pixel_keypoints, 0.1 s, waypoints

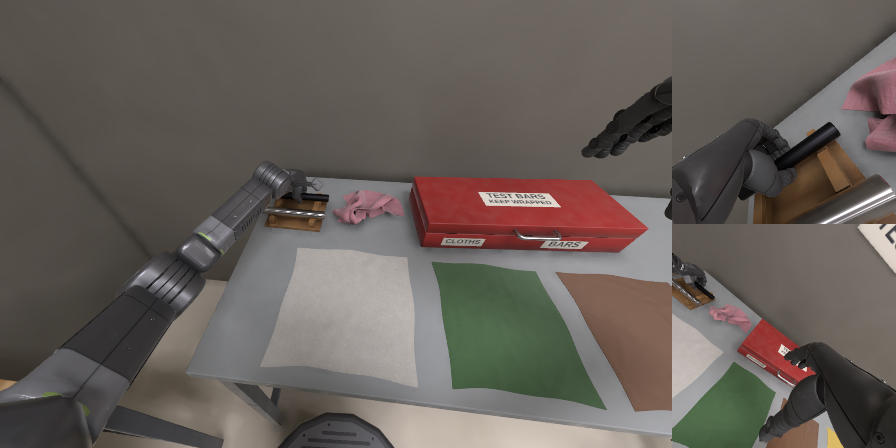R 331 -56 280, 1 71 70, 5 -70 71, 96, tips 15 -12 123, 21 106 124, 4 106 125, -13 107 122, -28 104 102. L -114 -89 807, 3 52 85, -14 85 -51, 17, tips 16 -31 124, 22 -63 125, 4 -63 125, -12 -64 121, -27 -59 109. Base. Head 3 43. Camera 1404, 0 -71 -70

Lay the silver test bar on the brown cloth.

R890228502841474501758385501 L456418497463461503464453493t504460479i498523490m501514494r500506498l501502500 B500500500 E501499
